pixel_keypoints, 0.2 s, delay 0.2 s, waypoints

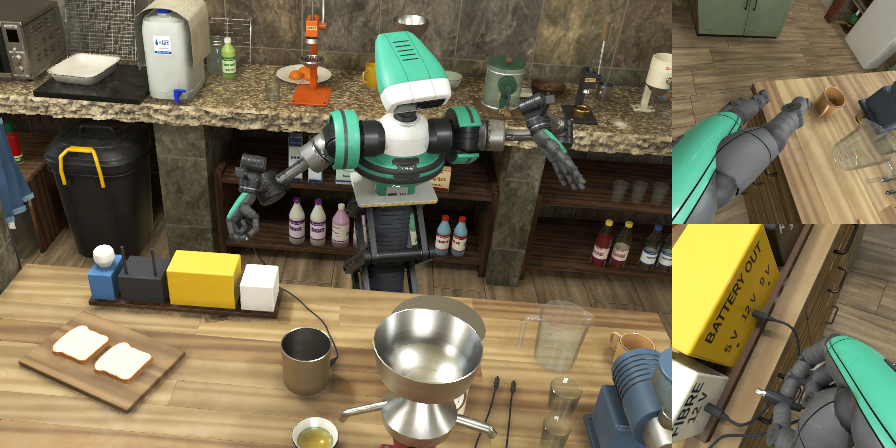R -250 45 1961, 44 89 -10, -88 45 18, 0, tips 18 36 106, 19 56 108, 7 45 63, -10 42 56, -22 42 51. L 580 -134 1875, -42 86 -29, -90 -43 1, 48, tips 69 -87 87, 34 -144 97, 5 -157 98, -23 -148 94, -49 -123 83. Base. Camera 1209, 3 -84 -54

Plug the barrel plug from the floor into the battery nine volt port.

R363469509385518511377525513t501513493i502488493m500500500r500501499l500500500 L721373500696419500718434500i500498497l500499499
